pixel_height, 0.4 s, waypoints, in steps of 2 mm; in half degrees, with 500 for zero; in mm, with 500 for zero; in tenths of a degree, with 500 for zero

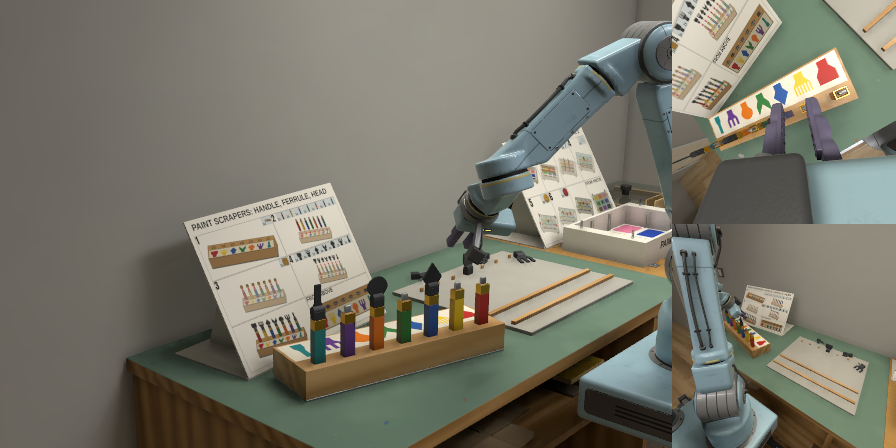R 214 448 1572, -32 74 58, 94 19 28, 22. Base. Camera 1526, 0 26 97, 100 0 0

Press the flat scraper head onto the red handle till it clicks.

R470222537472528503500 B500500500
